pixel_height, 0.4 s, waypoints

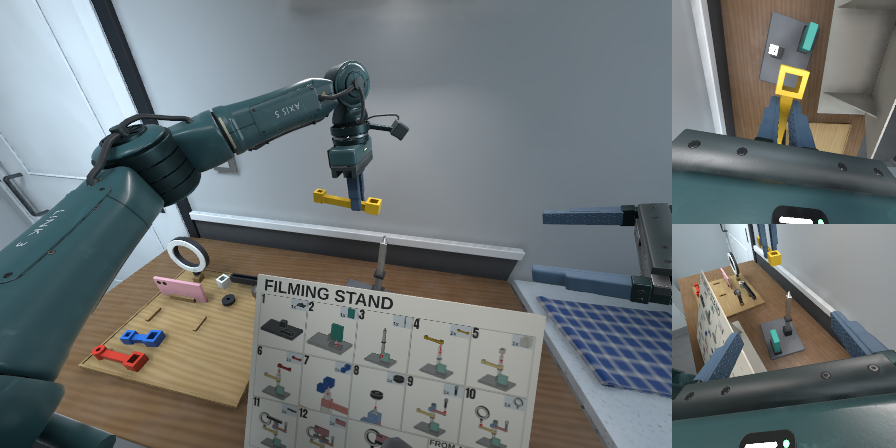R 288 180 242, -67 37 64, 61 -21 77, 110. L 45 208 421, 14 99 -2, -37 3 -93, 13. Base. Camera 531, 0 53 85, 100 0 0

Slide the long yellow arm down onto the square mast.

R549242350499500501500 L373215278499501500488 B500500500
